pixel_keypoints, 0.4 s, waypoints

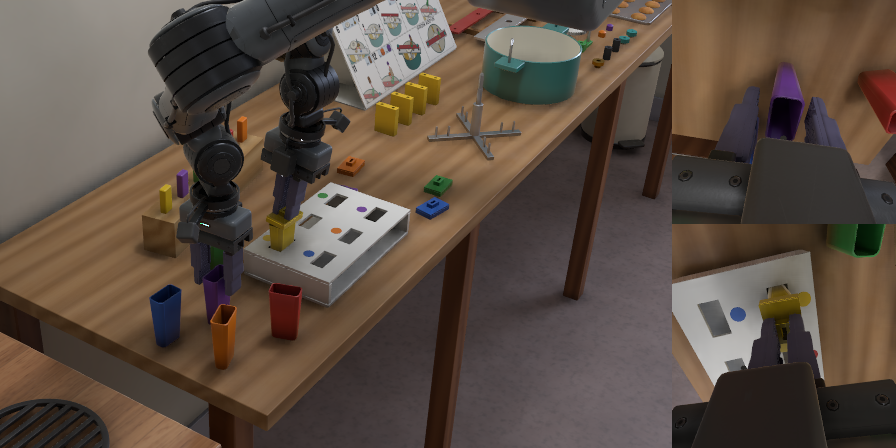R -77 -26 1641, -19 83 52, -83 -41 37, 12. L -174 81 1542, -3 85 53, 87 29 -41, 44. Base. Camera 969, 4 -85 -53

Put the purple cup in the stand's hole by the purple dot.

R460374500452478501442471499 L379476500393587503370574497 B500500500
